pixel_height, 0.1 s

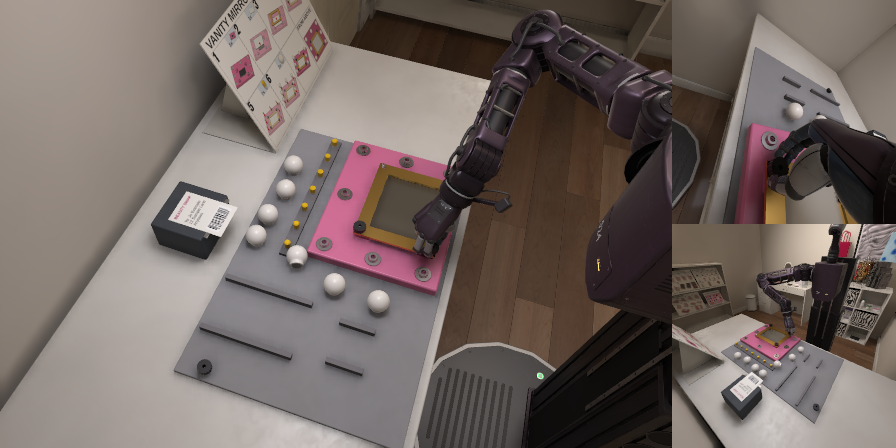R 227 875 565, 9 99 6, -77 11 -63, 19, tips 12 23 104, 20 55 105, 5 55 105, -8 36 47, -18 35 43. Base. Camera 943, 3 82 57, 100 -4 0

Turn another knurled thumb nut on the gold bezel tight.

R432246067501553501485t502512497i500495498m500495498r500499500l500500500 B500500500
